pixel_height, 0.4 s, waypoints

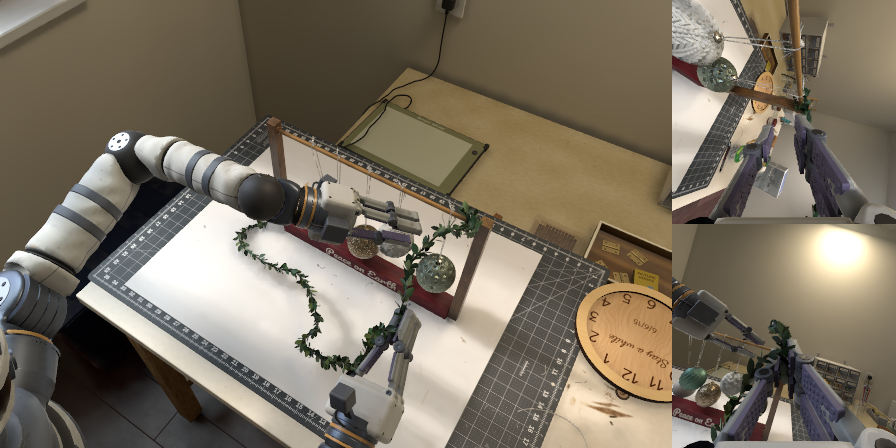R 90 650 341, 45 -26 86, 81 -28 -51, 6. L 107 672 516, 94 33 -1, 33 -92 19, 26. Camera 975, 0 79 62, 100 0 0

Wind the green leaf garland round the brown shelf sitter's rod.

R406305346493502496494 L409243272578522501500
